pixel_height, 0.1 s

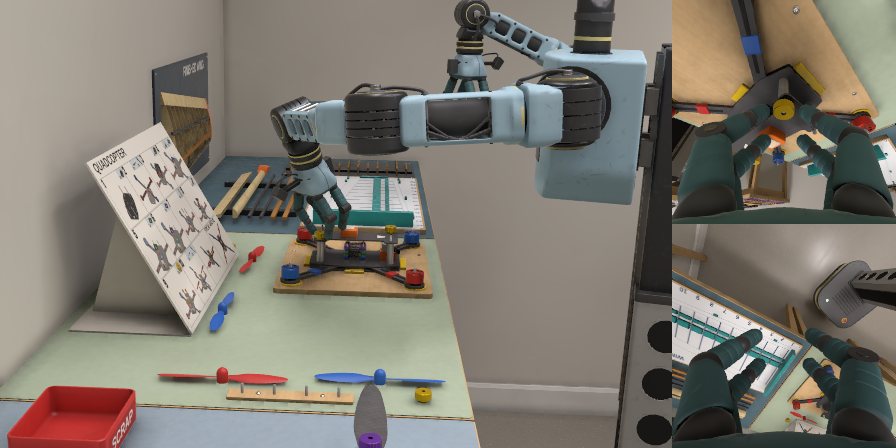R 299 255 1960, 0 100 0, 45 0 -89, 42, tips 19 -29 131, 19 29 131, -19 29 131, -19 -29 131. L -9 420 1577, 27 93 24, -66 0 75, 28, tips 18 22 131, 19 -22 131, -19 -22 131, -19 22 131. Base. Camera 509, 1 26 97, 100 -2 0

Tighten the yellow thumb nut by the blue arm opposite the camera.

R465113254t500499501i500500500m500500500r500500500 L326224089500501500479t500491497i500513496m500513496r500487496 B500500500
